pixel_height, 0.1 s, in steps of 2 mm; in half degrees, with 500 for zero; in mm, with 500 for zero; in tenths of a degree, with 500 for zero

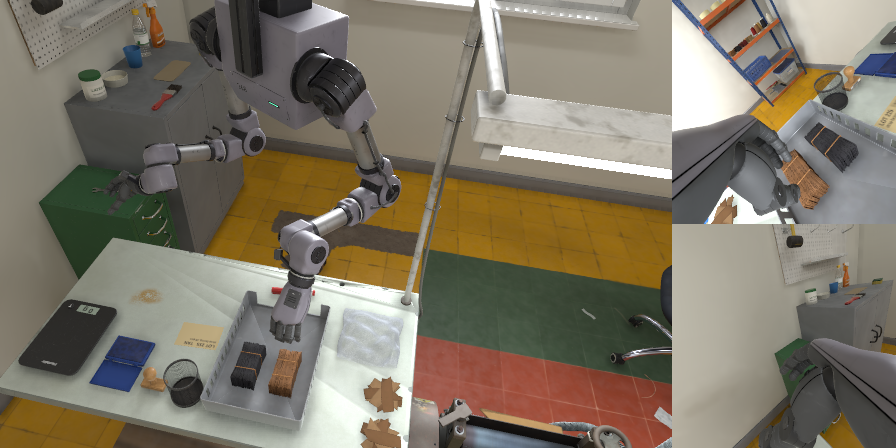R -628 905 1039, -69 66 -28, -38 0 93, 73, tips 15 2 124, 24 90 126, 5 91 125, -15 91 122, -38 93 108. L -81 973 661, 1 100 6, 41 -6 91, 29, tips 15 -24 124, 22 -69 125, 5 -69 125, -13 -69 122, -33 -70 109. Base. Camera 1890, 3 68 73, 100 -5 0

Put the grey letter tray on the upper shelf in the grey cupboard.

R110200492500500500481t500512500i499489500m500489500r501489500l502490502 L275345451505494502499t500500500i500500500m500501500r500500500l500500500 B500500500
